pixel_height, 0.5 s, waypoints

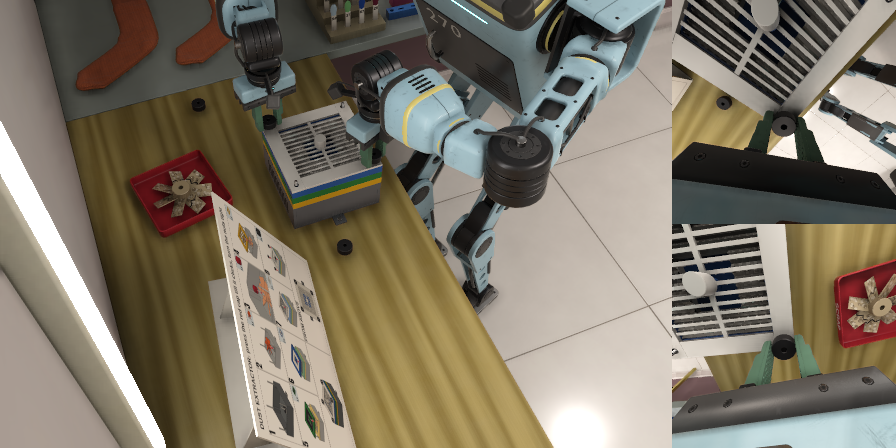R -134 1099 1056, 0 100 0, -88 0 -48, 30. L 76 1100 966, 1 100 0, 69 -1 72, 30. Base. Camera 1240, 0 81 59, 100 0 0

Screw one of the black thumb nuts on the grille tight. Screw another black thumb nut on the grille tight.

R268120142500632501470 L373155140501632501470 B500500500
